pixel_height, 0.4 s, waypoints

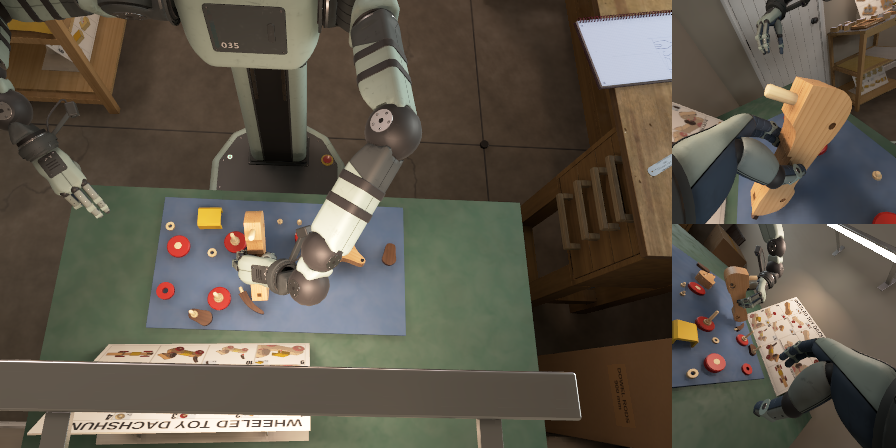R -408 878 338, 22 94 -26, 60 -34 -72, 62, tips 13 2 104, 20 77 105, 5 76 105, -9 34 55. L -103 952 252, -5 88 48, 100 2 7, 27, tips 12 -19 104, 19 -58 105, 5 -58 105, -8 -36 47. Base. Camera 1065, 6 95 32, 100 -6 0

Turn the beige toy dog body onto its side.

R093199187500500500501t500500500i500500500m500500500r500500500 L250255120527460482485t502484496i499509498m500507497r500500500 B500500500
